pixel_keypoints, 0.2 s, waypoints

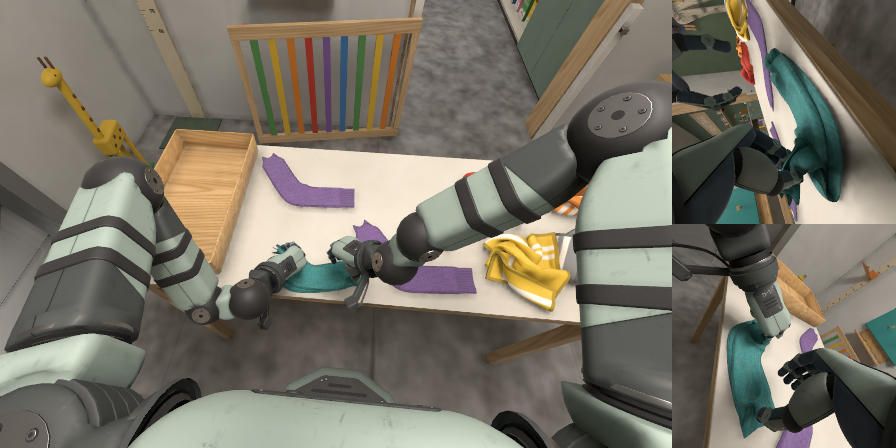R 18 95 649, -1 53 85, -64 -66 40, 44, tips 13 11 105, 18 68 105, 4 67 105, -11 68 102. L -115 75 717, -31 -18 94, -90 38 -22, 3, tips 12 -27 105, 19 -42 105, 3 -43 106, -10 -39 103. Base. Head 5 58. Camera 685, 0 -53 -85

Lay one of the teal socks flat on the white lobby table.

R509525500518583498497547502t500499500i500500500m500500500r500500499 L460571500447549501454545499t504466484i497517491m501511494r500501500 B500500500
